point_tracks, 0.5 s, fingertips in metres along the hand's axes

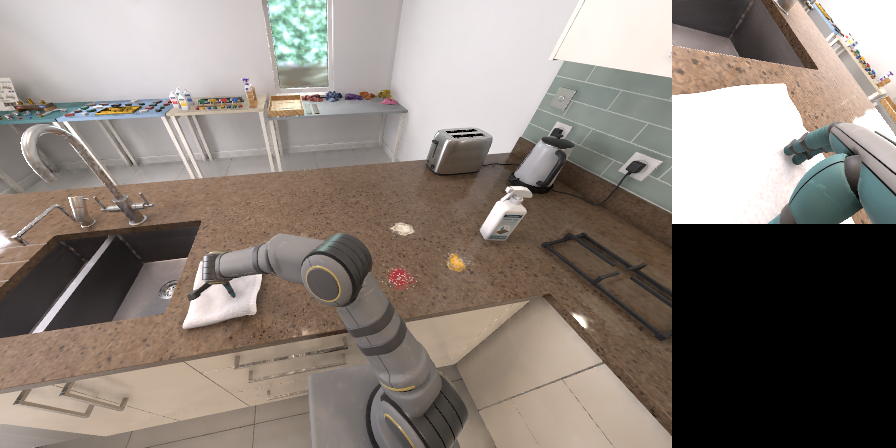R -330 179 691, 0 73 68, -53 -58 62, 81, tips 13 -11 103, 18 89 104, 3 90 105. Base. Head -9 43. Camera 620, 0 -73 -68
0: (213.9, 256.3, 0.610)
1: (231.9, 293.6, 0.660)
2: (224.3, 269.4, 0.722)
3 thumb: (0.013, -0.011, 0.103)
4 index: (0.018, 0.089, 0.104)
5 middle: (0.003, 0.090, 0.105)
base: (0.000, 0.000, 0.000)
head: (-0.162, 0.750)

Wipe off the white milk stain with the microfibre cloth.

0: (214.0, 256.4, 0.611)
1: (231.6, 292.1, 0.664)
2: (224.9, 271.0, 0.720)
3 thumb: (0.013, 0.000, 0.104)
4 index: (0.018, 0.077, 0.105)
5 middle: (0.003, 0.080, 0.105)
